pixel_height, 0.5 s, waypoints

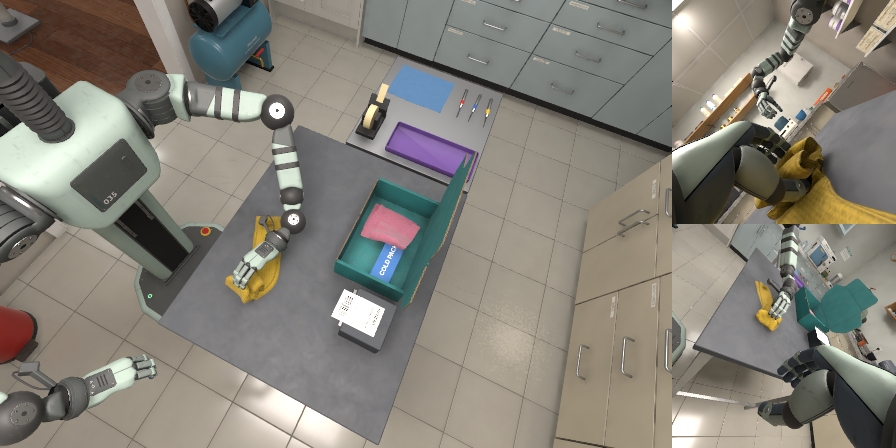R -370 774 33, 0 100 1, 82 -1 57, 40, tips 13 13 104, 17 66 105, 3 65 105, -10 66 102. L -200 894 276, -43 72 -55, 44 70 57, 40, tips 13 -13 104, 18 -66 105, 4 -66 105, -11 -66 102. Base. Camera 929, 5 89 44, 100 -5 0

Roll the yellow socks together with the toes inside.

R133373155500500500501t500500500i500500500m500500500r500500500 L249265067518501486522t500513500i500488500m500488500r500488500 B500500500
